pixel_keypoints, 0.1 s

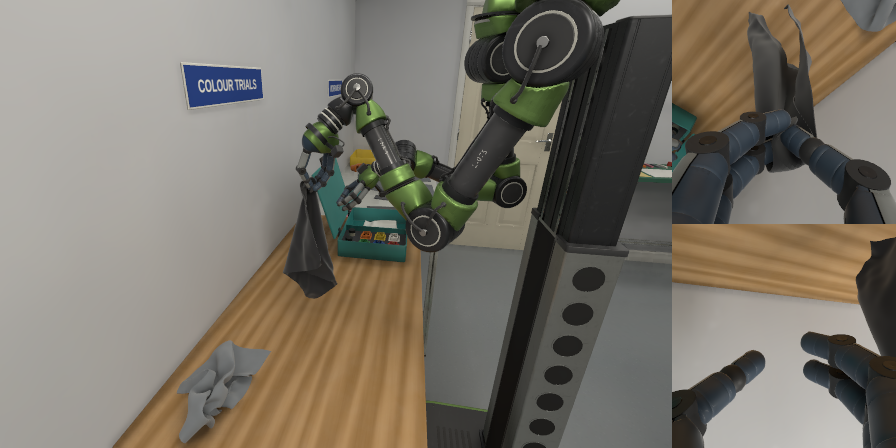R 20 -68 1105, -72 68 10, 20 35 -91, 27, tips 0 -23 145, 12 21 146, -12 21 146. L -58 -101 873, -20 85 49, -87 8 -49, 0, tips 0 6 146, 12 -4 147, -12 -4 148. Base. Camera 1494, 0 -92 -38

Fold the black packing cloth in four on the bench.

R534427500504462504508470496t500499501i500500500m500500500 L485369500t500477487i500518491m500521489 B500500500
